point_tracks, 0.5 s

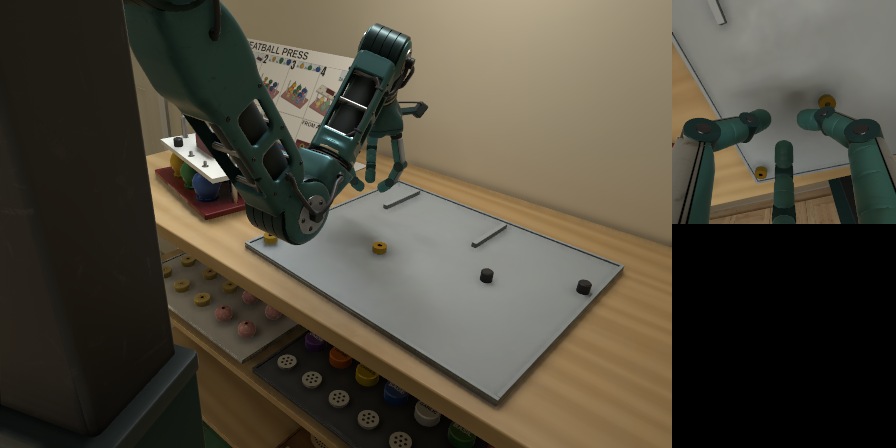R 62 -77 899, -4 88 47, -3 47 -88, 28, tips 0 -23 152, 20 11 152, -19 11 153. Base. Camera 468, 3 -88 -47
0: (375.4, 113.4, 0.842)
1: (369.4, 174.4, 0.920)
2: (370.3, 185.3, 0.877)
3: (0.000, -0.023, 0.152)
4: (0.020, 0.011, 0.152)
5: (-0.019, 0.011, 0.153)
base: (0.000, 0.000, 0.000)

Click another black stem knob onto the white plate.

0: (439.2, 142.5, 0.790)
1: (431.3, 205.1, 0.867)
2: (427.8, 217.3, 0.826)
3: (0.000, -0.022, 0.153)
4: (0.019, 0.011, 0.152)
